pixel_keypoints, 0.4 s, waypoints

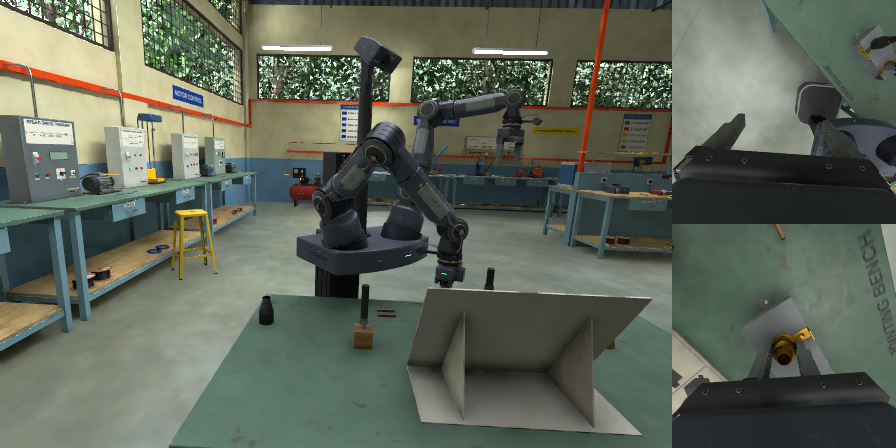R 320 232 1060, -3 98 20, 49 -16 85, 33. L 644 -233 1354, -3 98 20, -80 9 -59, 110. Base. Camera 515, 3 -98 -19

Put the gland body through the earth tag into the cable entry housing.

R611558502605616517609615485 L673357500660406500678406500 B500500500
